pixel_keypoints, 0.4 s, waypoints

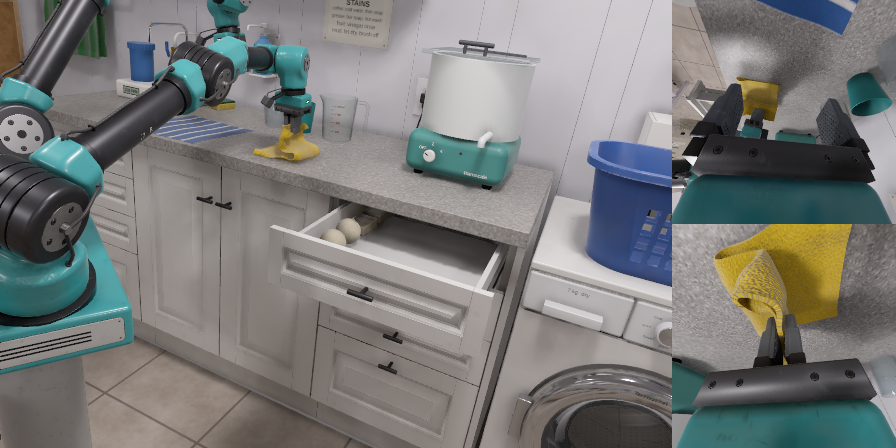R -126 -278 1474, -6 88 47, -87 -28 42, 7. L -313 -478 1563, 11 95 28, 45 -30 84, 92. Camera 1325, 10 -92 -39

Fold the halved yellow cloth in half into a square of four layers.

R449309514452370515446368513 L392206500
